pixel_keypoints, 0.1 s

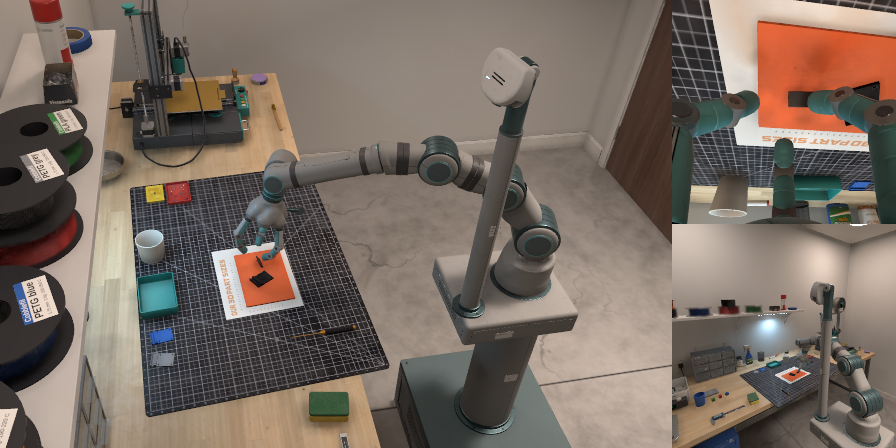R -234 71 1968, -30 80 52, -10 51 -85, 54, tips 0 -37 179, 32 18 179, -32 18 179. Camera 1379, 4 -76 -64

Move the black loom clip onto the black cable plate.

R426487501420524504414548501t500500500i500500500m500500500
